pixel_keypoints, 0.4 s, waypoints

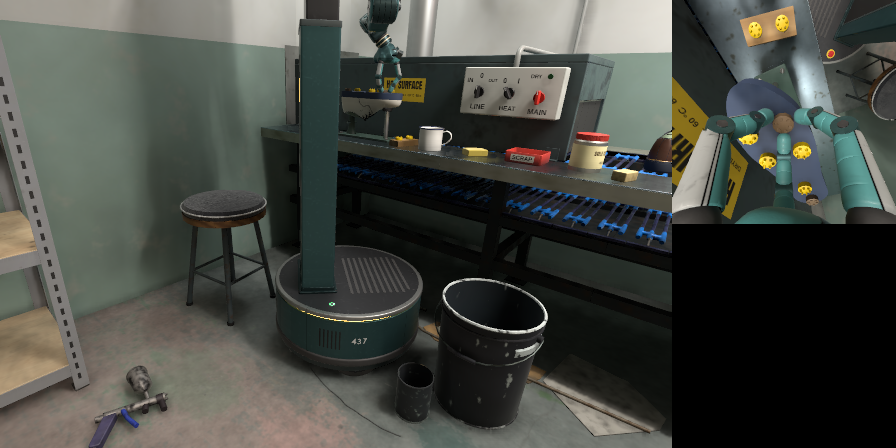R 190 -532 1495, -3 93 36, -99 -7 8, 29, tips 0 -23 152, 20 11 152, -20 11 152. Base. Camera 910, 3 -93 -35

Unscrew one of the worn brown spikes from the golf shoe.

R549247501551297499544298503t500507498i492496498m507496498 B500500500
